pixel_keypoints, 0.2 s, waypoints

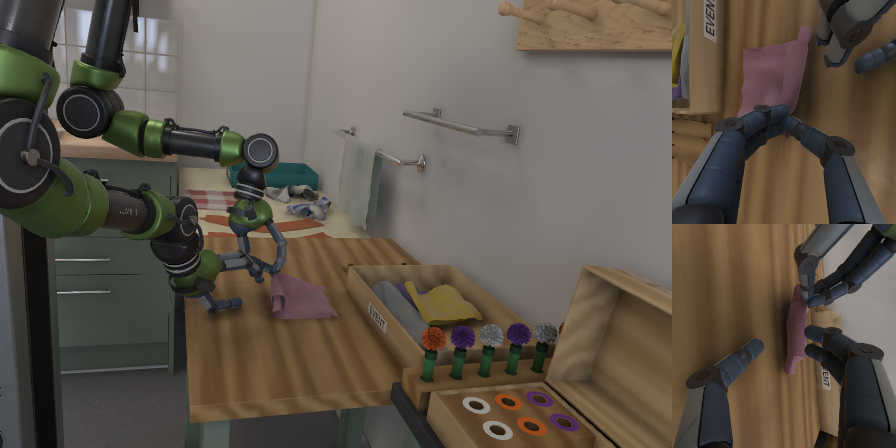R -172 121 999, 58 32 75, 57 -82 -9, 45, tips 0 -31 145, 12 31 147, -12 31 147. L -129 89 1078, 40 92 -3, -91 39 -10, 0, tips 0 3 142, 12 -3 144, -12 -7 145. Camera 455, 10 -95 -28

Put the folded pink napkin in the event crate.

R359570503t500501500i500500500m500500500 L413478499432561497441555497t500491496i500506497m500510496
